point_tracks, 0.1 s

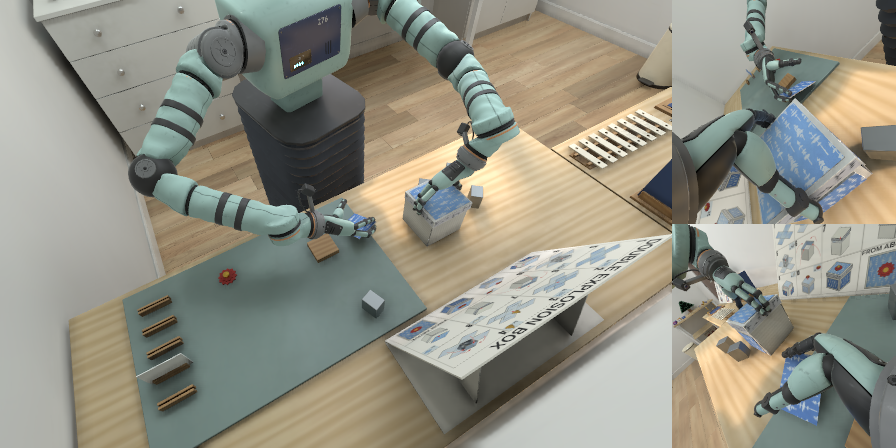R 51 -30 855, 46 -45 77, 81 57 -14, 76, tips 13 0 106, 17 82 106, 4 94 103. L 243 -58 828, 6 59 80, 87 -42 25, 81, tips 13 23 96, 18 -101 97, 3 -100 98. Base. Camera 740, -7 -59 -80
0: (333.3, 234.1, 0.763)
1: (339.9, 199.9, 0.861)
2: (371.6, 221.9, 0.848)
3: (0.013, 0.000, 0.106)
4: (0.017, 0.082, 0.106)
5: (0.004, 0.094, 0.103)
10: (446.8, 161.9, 0.732)
11: (453.4, 190.3, 0.841)
12: (419.7, 207.4, 0.816)
13: (0.013, 0.023, 0.096)
14: (0.018, -0.101, 0.097)
15: (0.003, -0.100, 0.098)
base: (0.000, 0.000, 0.000)

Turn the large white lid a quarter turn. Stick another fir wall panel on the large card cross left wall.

0: (333.3, 234.1, 0.763)
1: (339.9, 199.8, 0.861)
2: (371.7, 222.0, 0.848)
4: (0.017, 0.084, 0.106)
10: (446.8, 162.1, 0.732)
11: (453.4, 190.5, 0.841)
12: (419.7, 207.6, 0.816)
13: (0.012, 0.022, 0.096)
14: (0.017, -0.097, 0.098)
